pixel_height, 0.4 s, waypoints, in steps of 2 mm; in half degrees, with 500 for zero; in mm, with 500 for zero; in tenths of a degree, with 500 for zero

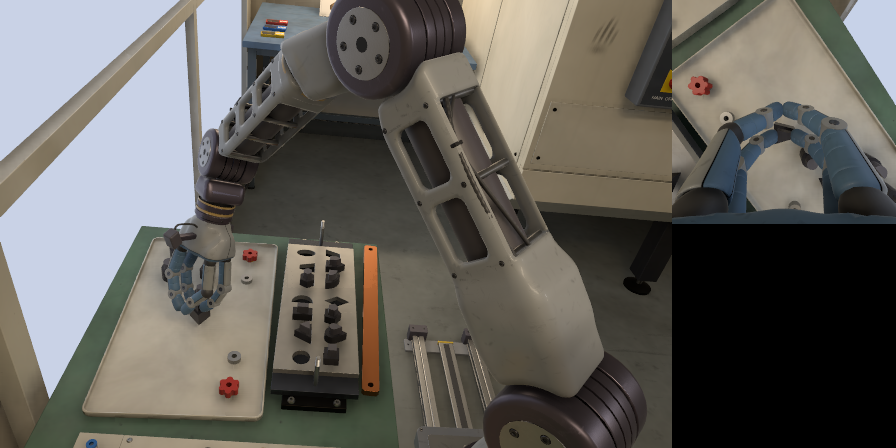R -179 626 663, -21 93 -32, -84 0 54, 0, tips 18 -7 147, 18 5 147, -18 14 147, -18 -15 147. Base. Camera 1518, 6 56 83, 100 -10 0

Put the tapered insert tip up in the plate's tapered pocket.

R237269461500476500500t500504499i500494498m500494498r500506498 B500500500
